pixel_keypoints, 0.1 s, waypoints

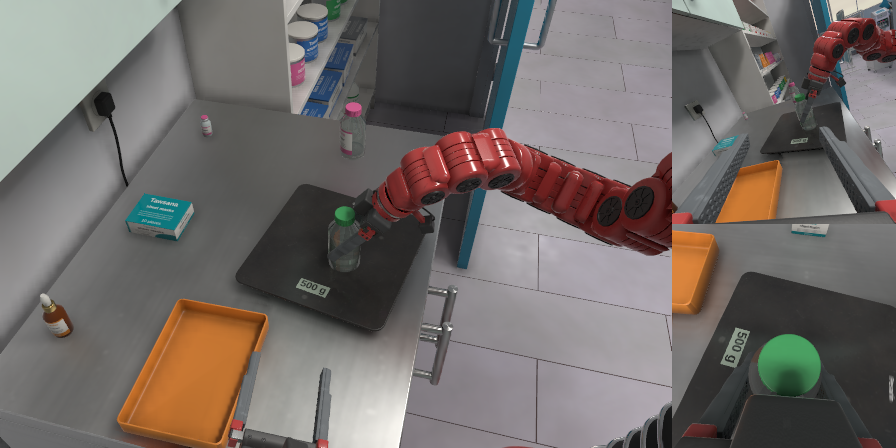R 5 32 1059, -58 46 67, 23 -70 68, 58. L -58 185 716, 7 -63 77, 96 26 12, 80. Camera 863, 0 -70 -72

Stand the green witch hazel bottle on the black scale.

R543479499498544505505507495 L438850500491730500414703500
